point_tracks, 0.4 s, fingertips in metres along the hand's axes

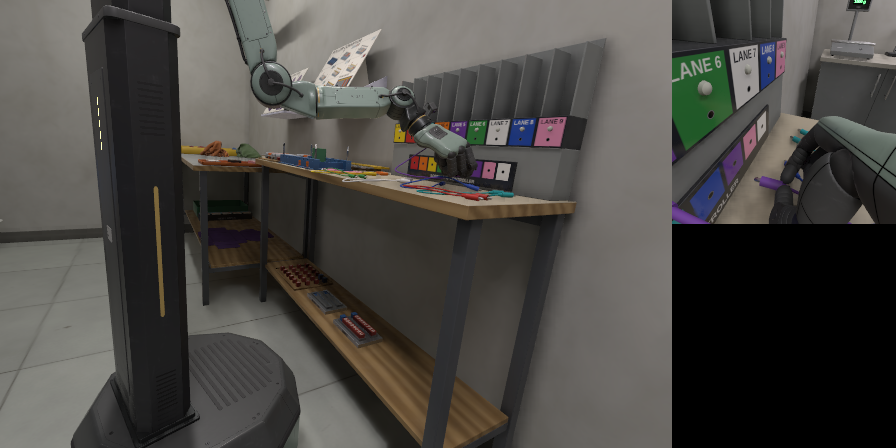R 337 -126 891, 39 81 44, 48 23 -85, 0, tips 22 44 129, 24 67 131, 8 54 76, -14 51 68. Base. Camera 934, 7 -97 -23
0: (447.7, 136.4, 0.838)
1: (455.1, 176.5, 0.900)
2: (461.0, 177.3, 0.883)
3 thumb: (0.022, 0.044, 0.129)
4 index: (0.024, 0.067, 0.131)
5 middle: (0.008, 0.054, 0.076)
6 ring: (-0.014, 0.051, 0.068)
base: (0.000, 0.000, 0.000)

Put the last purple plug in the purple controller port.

0: (449.5, 128.8, 0.837)
1: (456.7, 169.5, 0.898)
2: (462.6, 170.2, 0.882)
3 thumb: (0.023, 0.053, 0.125)
4 index: (0.026, 0.059, 0.127)
6 ring: (-0.014, 0.051, 0.069)
